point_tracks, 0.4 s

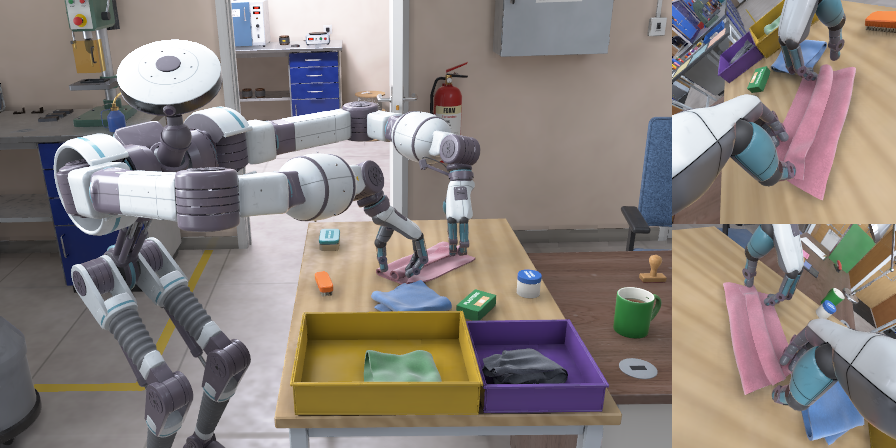R 154 107 1651, -10 93 37, 100 10 2, 42, tips 21 27 153, 30 90 154, 6 88 155. L 319 53 1775, 3 87 50, 0 -50 87, 42, tips 21 -27 154, 30 -89 154, 6 -89 155. Base. Camera 757, -3 -93 -37
0: (402.6, 221.3, 1.608)
1: (384.0, 264.3, 1.651)
2: (408.4, 266.6, 1.652)
3: (0.021, 0.027, 0.153)
4: (0.030, 0.090, 0.154)
5: (0.006, 0.088, 0.155)
10: (455.5, 203.3, 1.716)
11: (451.2, 236.6, 1.802)
12: (454.7, 248.5, 1.749)
13: (0.021, -0.027, 0.154)
14: (0.030, -0.089, 0.154)
15: (0.006, -0.089, 0.155)
base: (0.000, 0.000, 0.000)

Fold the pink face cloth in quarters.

0: (405.9, 219.0, 1.597)
1: (387.2, 262.4, 1.640)
2: (411.5, 264.8, 1.641)
3: (0.022, 0.027, 0.153)
4: (0.030, 0.088, 0.154)
5: (0.006, 0.089, 0.155)
10: (458.5, 200.8, 1.706)
11: (454.4, 234.8, 1.791)
12: (457.9, 246.3, 1.738)
13: (0.022, -0.027, 0.154)
15: (0.006, -0.088, 0.154)
